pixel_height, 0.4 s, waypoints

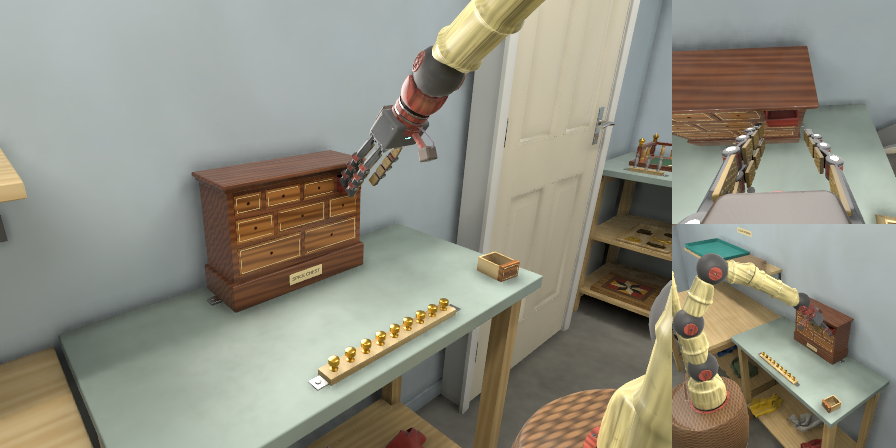R 58 237 894, -40 79 47, 76 0 64, 63. Base. Camera 462, 0 35 94, 100 0 0

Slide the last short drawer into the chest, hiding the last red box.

R369181214501499499500 B500500500
